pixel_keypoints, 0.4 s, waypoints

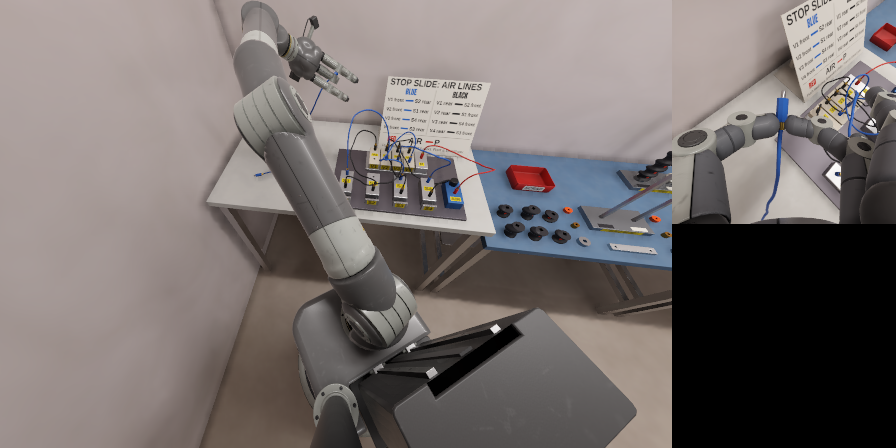R -15 -511 780, 64 -6 77, 60 67 -44, 4, tips 0 -17 159, 30 94 176, 0 11 161, -30 94 176. Base. Head -27 57. Camera 1545, 0 -54 -84

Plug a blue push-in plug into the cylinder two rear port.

R486255442515286427516289430t500519486m500471478r500499501
